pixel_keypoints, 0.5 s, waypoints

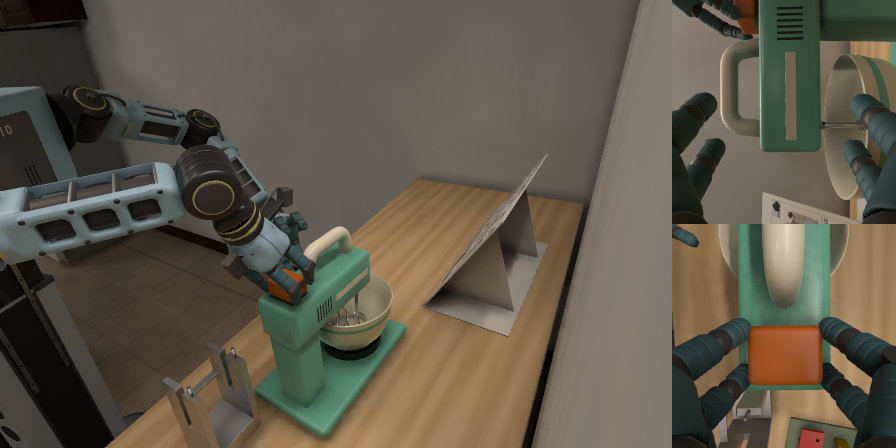R -77 89 611, 31 62 72, 81 22 -54, 43, tips 19 -29 130, 19 30 131, -19 30 131, -19 -29 131. L -78 54 811, 42 36 -83, 10 89 44, 88, tips 19 52 131, 19 -53 131, -19 -52 131, -19 53 131. Base. Camera 625, -8 -88 -47

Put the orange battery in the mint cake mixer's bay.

R413516501430573510471598490t500488500i500511500m500512500r500487500 L443505500465568498458505502t500500500i500500500m500500500r500500500 B500500500
